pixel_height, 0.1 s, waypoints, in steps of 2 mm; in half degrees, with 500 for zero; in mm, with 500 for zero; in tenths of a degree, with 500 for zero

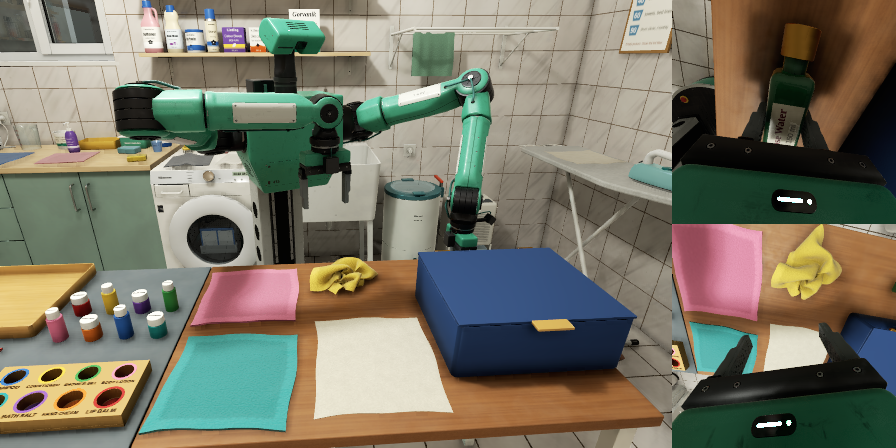R -26 317 899, 0 100 0, 91 0 41, 93. L 355 572 1023, 0 100 1, 13 1 -99, 44. Base. Camera 1391, 0 39 92, 100 0 0

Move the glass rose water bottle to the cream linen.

R320203535500515500471 L457257425499500501495
